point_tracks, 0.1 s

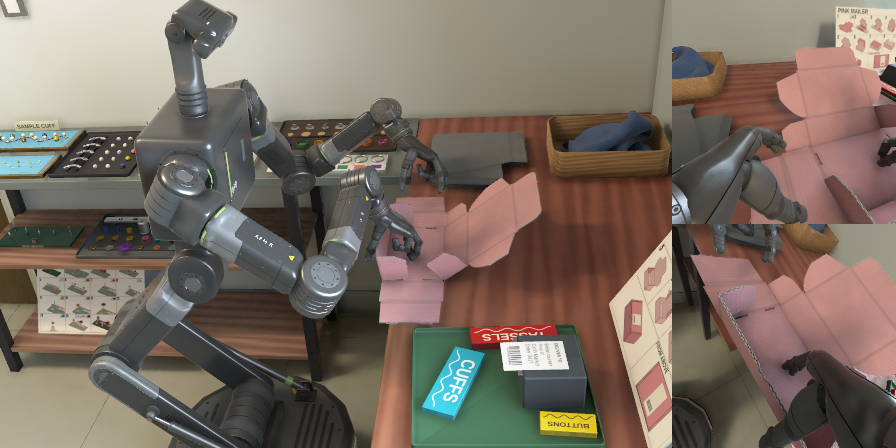R 128 73 1870, -11 89 45, 95 -4 31, 94, tips 15 -8 124, 24 102 126, 6 100 125, -10 40 66, -21 39 59. L 218 -94 2042, -7 100 -5, -99 -7 9, 84, tips 15 2 125, 24 -96 125, 6 -96 125, -10 -41 66, -21 -39 59. Base. Camera 1083, -10 -85 -52
0: (396.6, 208.5, 1.815)
1: (366.6, 255.5, 1.852)
2: (411.6, 252.8, 1.887)
3: (0.015, -0.008, 0.124)
4: (0.024, 0.102, 0.126)
5: (0.006, 0.100, 0.125)
6: (-0.010, 0.040, 0.066)
7: (-0.021, 0.039, 0.059)
10: (423.4, 139.9, 2.048)
11: (399.9, 184.9, 2.046)
12: (440.4, 187.6, 2.037)
13: (0.015, 0.002, 0.125)
14: (0.024, -0.096, 0.125)
15: (0.006, -0.096, 0.125)
16: (-0.010, -0.041, 0.066)
17: (-0.021, -0.039, 0.059)
base: (0.000, 0.000, 0.000)

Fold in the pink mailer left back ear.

0: (398.6, 214.3, 1.822)
1: (366.1, 260.1, 1.856)
2: (411.1, 259.3, 1.894)
3: (0.015, -0.007, 0.125)
4: (0.024, 0.102, 0.125)
5: (0.007, 0.122, 0.122)
6: (-0.010, 0.040, 0.065)
10: (441.0, 144.3, 2.064)
11: (413.2, 184.3, 2.041)
12: (451.6, 193.4, 2.053)
13: (0.015, 0.003, 0.125)
14: (0.023, -0.096, 0.125)
16: (-0.010, -0.041, 0.065)
